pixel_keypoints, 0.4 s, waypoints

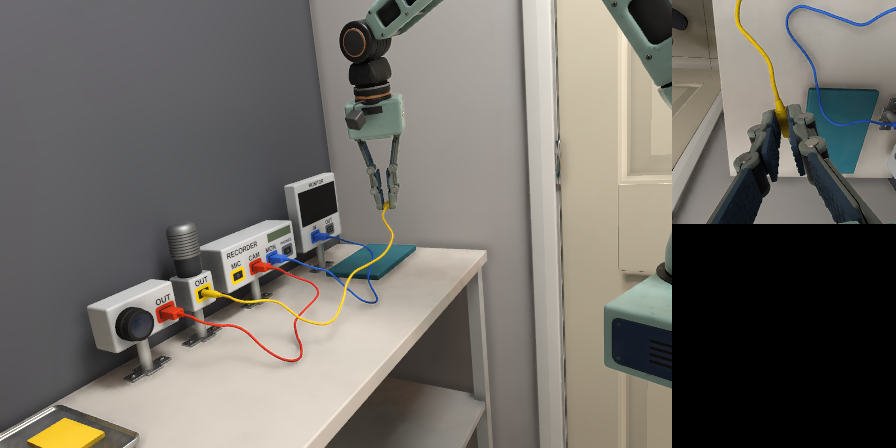R 93 -49 946, 16 91 37, -97 7 24, 10. Camera 360, -13 -97 -23

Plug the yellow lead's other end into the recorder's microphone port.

R489363430501463440490466428
